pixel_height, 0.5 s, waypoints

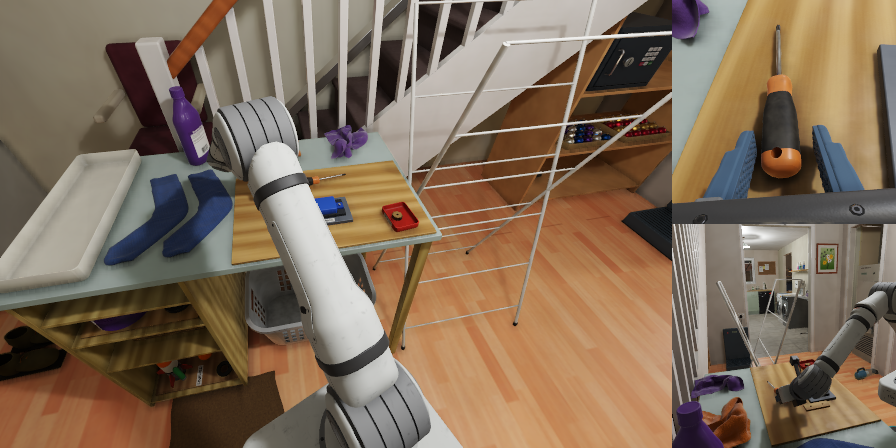R -116 540 719, 72 62 32, 41 -1 -91, 44. Camera 567, 0 70 71, 100 0 0

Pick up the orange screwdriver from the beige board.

R296182028499501502497
